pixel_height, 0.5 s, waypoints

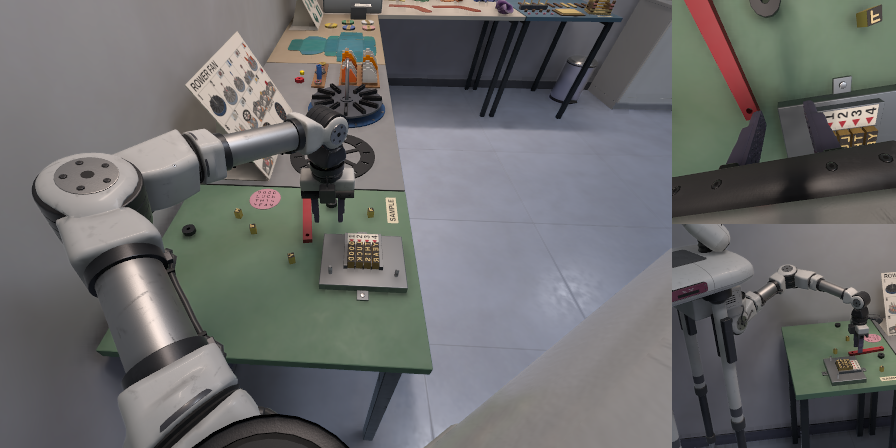R -17 505 513, 1 100 -1, 100 -1 1, 43. Base. Camera 574, 0 72 69, 100 0 0

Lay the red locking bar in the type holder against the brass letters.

R305189048501493501500 B500500500
